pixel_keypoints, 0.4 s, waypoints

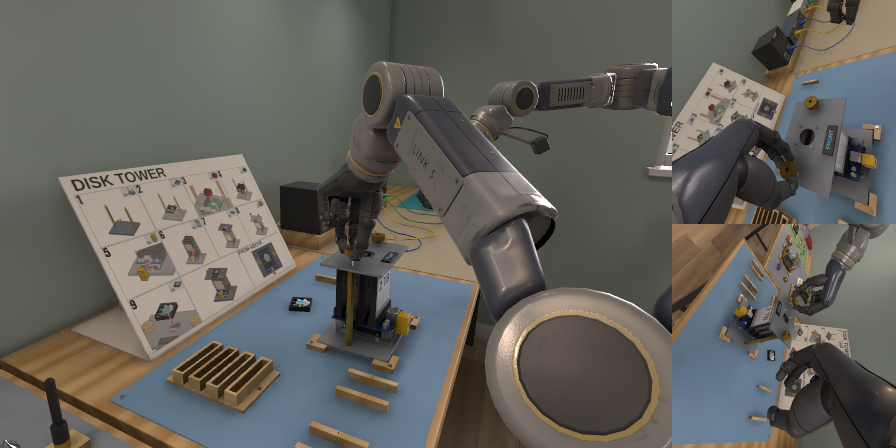R 193 -52 765, -36 76 55, -68 18 -71, 33, tips 15 23 124, 24 71 125, 6 71 125, -10 40 66, -22 39 59. L 25 34 569, -10 96 26, 33 27 -90, 17, tips 15 -30 124, 24 -62 125, 6 -61 125, -10 -42 56, -22 -41 51. Base. Camera 362, 2 -96 -27

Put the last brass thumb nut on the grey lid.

R629381501602457498590461504t500500500i500499500m500500500r500500499l500500500 L522421501518546516512538492t500486496i499506498m500507498r500500500l500500500 B500500500
